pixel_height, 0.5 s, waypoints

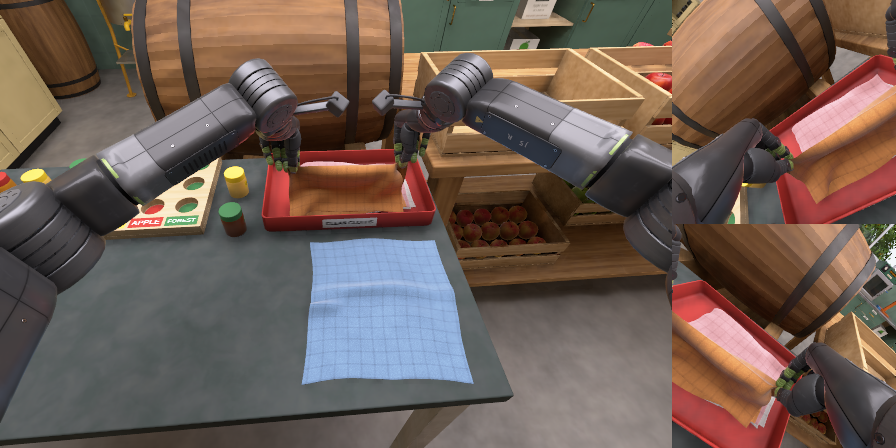R 135 405 556, -3 100 -1, -16 0 99, 0, tips 15 39 123, 18 53 125, 4 54 125, -12 48 122, -27 50 110. L -84 403 531, 3 100 0, 7 0 -100, 0, tips 16 -44 125, 21 -55 127, 2 -48 126, -13 -47 122, -28 -49 109. Base. Head -3 42. Camera 511, 0 73 68, 100 0 0

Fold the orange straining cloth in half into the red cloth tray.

R397161084500500500500t505528486i501483493m500492496r500500500l500500500 L294167086500500500500t503467483i499524489m503508495r500499500l500499500 B500500500
